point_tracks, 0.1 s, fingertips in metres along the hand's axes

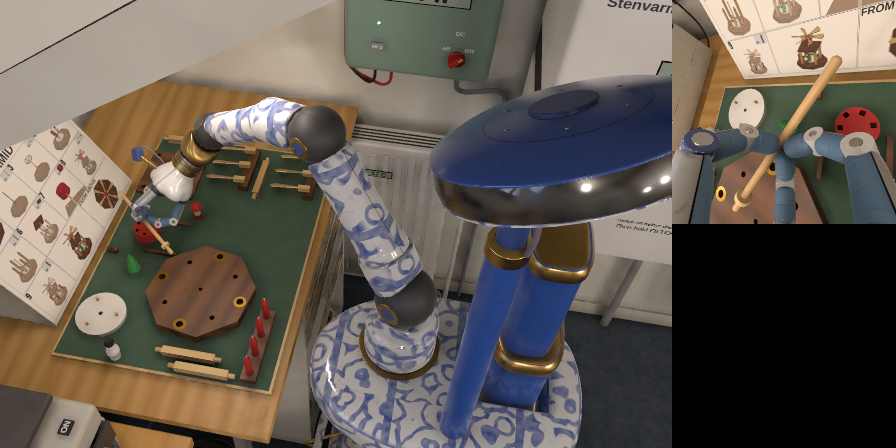R -405 -9 1472, -64 70 32, 39 -6 92, 4, tips 0 -13 133, 6 5 133, -7 5 132. Base. Camera 2062, 0 -64 -77
0: (174.6, 177.6, 1.433)
1: (138.6, 219.0, 1.461)
2: (146.0, 218.4, 1.483)
3 thumb: (0.000, -0.013, 0.133)
4 index: (0.006, 0.005, 0.133)
5 middle: (-0.007, 0.005, 0.132)
base: (0.000, 0.000, 0.000)

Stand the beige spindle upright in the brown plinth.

0: (194.7, 183.7, 1.416)
1: (153.2, 225.3, 1.424)
2: (156.4, 223.9, 1.444)
3 thumb: (0.000, -0.009, 0.130)
4 index: (0.002, 0.002, 0.129)
5 middle: (-0.003, 0.002, 0.129)
